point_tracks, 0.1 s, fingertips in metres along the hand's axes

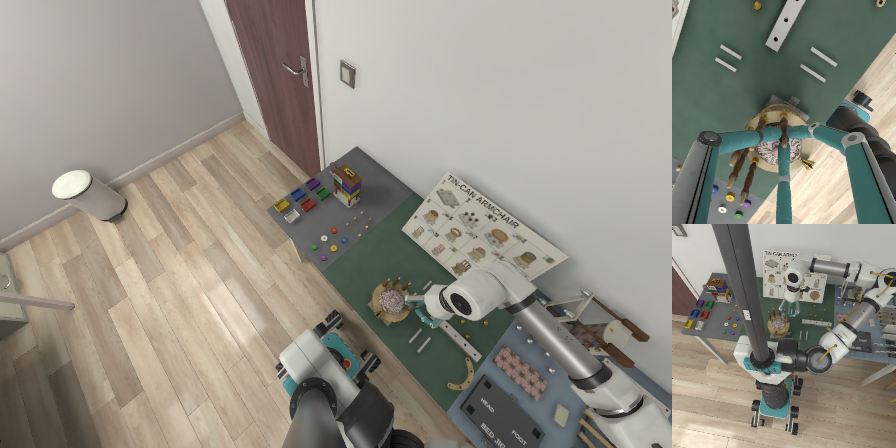R 249 256 744, -8 40 91, -73 60 -33, 8, tips 0 -10 199, 9 5 199, -10 6 200. Base. Camera 1773, 0 -45 -89
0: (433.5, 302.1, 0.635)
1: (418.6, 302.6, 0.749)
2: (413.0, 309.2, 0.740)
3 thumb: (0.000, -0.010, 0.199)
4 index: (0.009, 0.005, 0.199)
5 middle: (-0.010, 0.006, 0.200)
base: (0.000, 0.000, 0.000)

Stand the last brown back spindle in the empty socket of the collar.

0: (433.6, 301.9, 0.637)
1: (417.7, 303.4, 0.750)
2: (413.7, 308.0, 0.743)
3 thumb: (0.000, -0.006, 0.197)
4 index: (0.004, 0.002, 0.197)
5 middle: (-0.004, 0.003, 0.198)
